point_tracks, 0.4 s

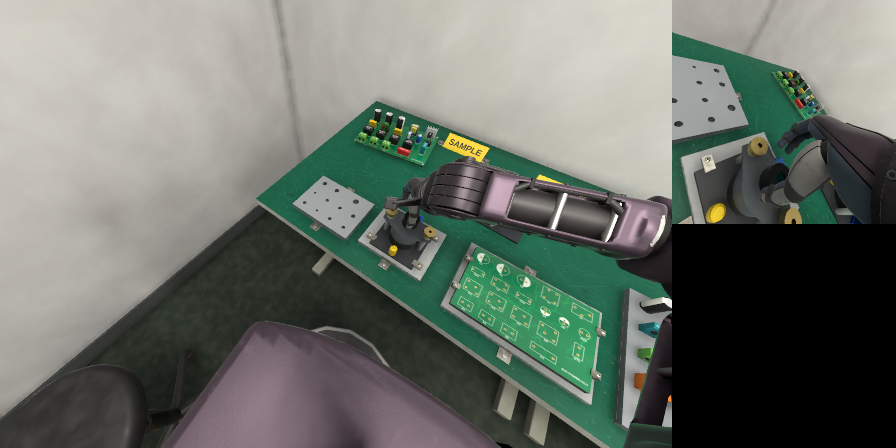R 158 -28 490, 0 54 84, 13 -83 54, 50, tips 11 4 105, 20 67 106, 5 67 105, -8 34 55, -18 33 50. Base. Camera 1253, 0 -54 -84
0: (425.9, 169.3, 0.389)
1: (408.0, 223.6, 0.471)
2: (406.5, 197.9, 0.509)
3: (0.011, 0.004, 0.105)
4: (0.020, 0.067, 0.106)
5: (0.005, 0.067, 0.105)
6: (-0.008, 0.034, 0.055)
7: (-0.018, 0.033, 0.050)
base: (0.000, 0.000, 0.000)

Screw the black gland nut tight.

0: (422.0, 164.3, 0.395)
1: (404.7, 215.2, 0.482)
2: (403.9, 196.6, 0.510)
3: (0.013, 0.022, 0.102)
5: (0.005, 0.068, 0.105)
6: (-0.009, 0.034, 0.055)
7: (-0.017, 0.032, 0.050)
